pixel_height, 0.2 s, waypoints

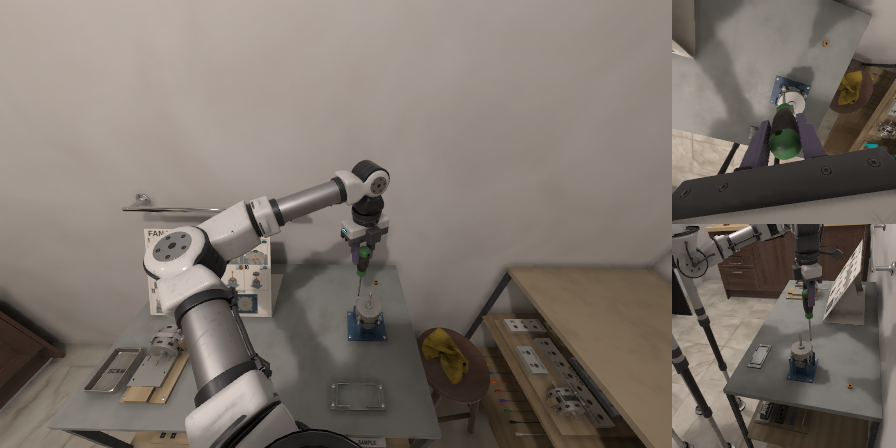R 71 422 438, 0 100 0, 88 0 48, 33. Base. Camera 713, 0 58 81, 100 0 0

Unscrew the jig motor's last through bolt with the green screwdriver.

R362256289500559500491 B500500500
